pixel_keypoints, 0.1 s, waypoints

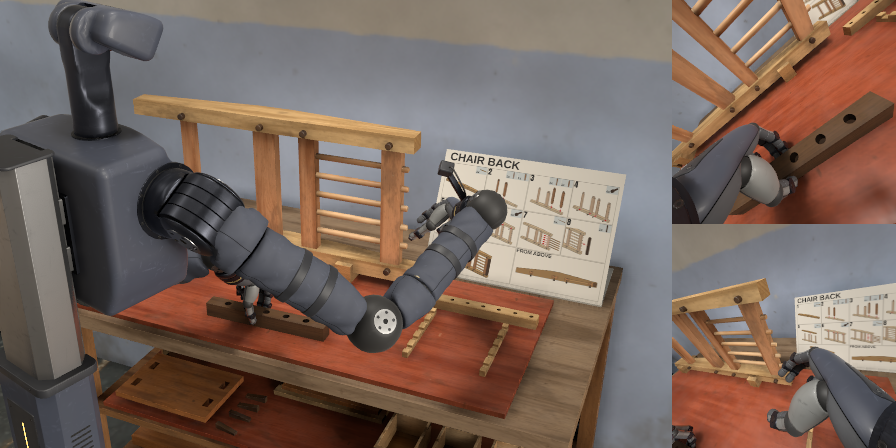R 170 9 1713, -69 45 57, 41 -40 82, 48, tips 15 15 124, 24 78 125, 6 78 126, -10 40 66, -21 39 60. L -170 194 1824, 1 90 43, -40 40 -82, 26, tips 15 -28 124, 24 -68 125, 6 -68 125, -10 -40 63, -21 -40 57. Base. Camera 1000, -1 -90 -43

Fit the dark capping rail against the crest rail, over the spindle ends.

R627463501575515500587494502t500501500i500500500m500501500r500500500l500500500 L418558499418637503425627496t505462482i497522493m499522491r500500495l501499497 B500500499
